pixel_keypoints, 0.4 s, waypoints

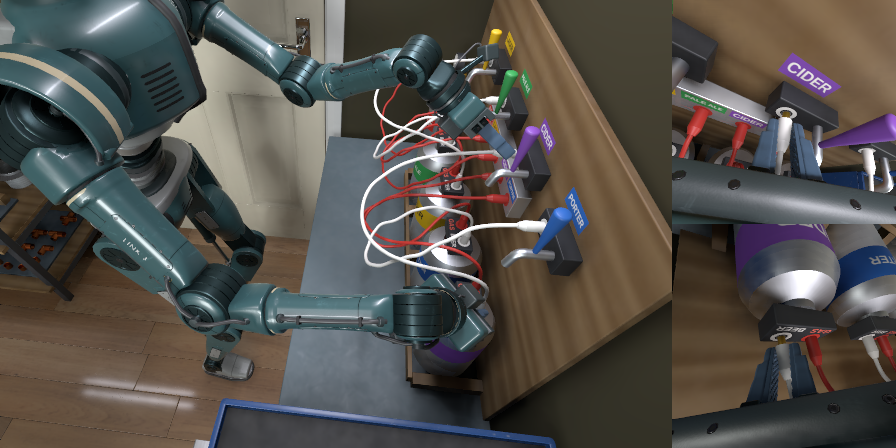R 239 145 638, 64 14 75, -48 -68 54, 14. L 285 -128 634, 76 60 25, -8 47 -88, 14. Base. Camera 839, 2 -63 -78

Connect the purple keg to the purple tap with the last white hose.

R607633515639637521631622509 L623316503673389511668384491 B500500500
